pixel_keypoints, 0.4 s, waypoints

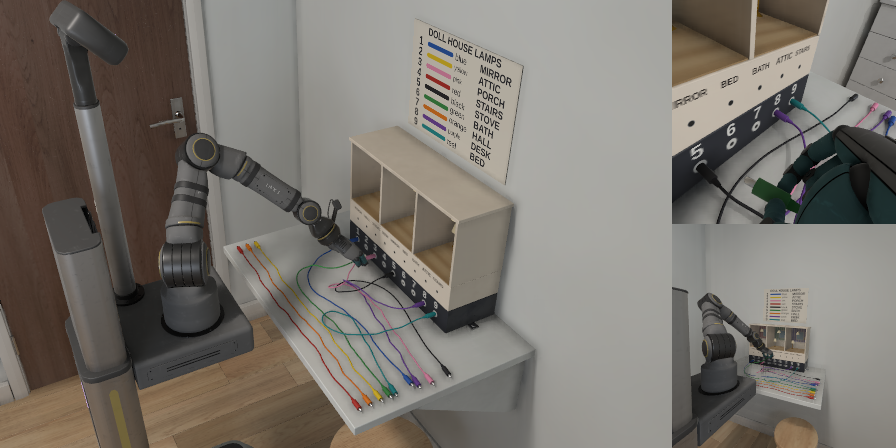R 60 102 1852, 29 47 83, 67 52 -53, 1, tips 16 28 90, 16 47 91, 6 37 53. Base. Camera 1189, 0 -84 -54

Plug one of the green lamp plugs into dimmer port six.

R530555512542582507546588509t502513494i502488492m500500500 B500500500
